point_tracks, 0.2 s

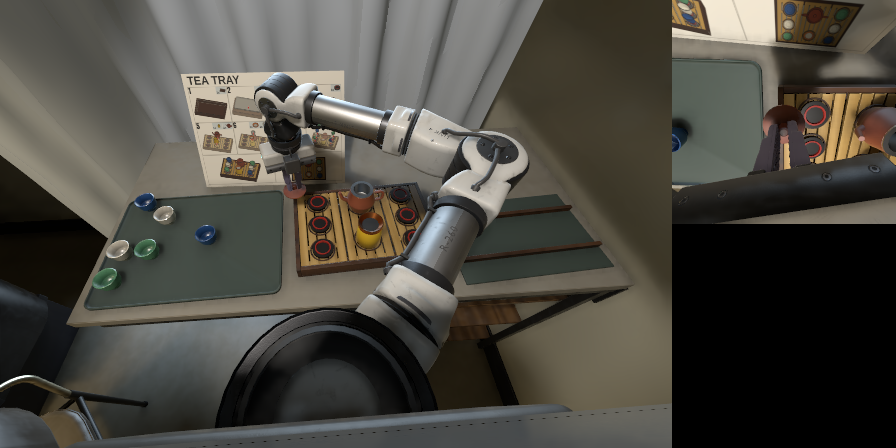R -105 -99 666, 0 57 82, 94 -28 20, 12. Base. Camera 606, 0 -58 -82
0: (285.6, 143.8, 0.567)
1: (286.4, 184.8, 0.663)
2: (299.0, 181.5, 0.669)
base: (0.000, 0.000, 0.000)

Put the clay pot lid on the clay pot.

0: (308.4, 135.3, 0.550)
1: (306.6, 178.4, 0.646)
2: (317.9, 175.6, 0.652)
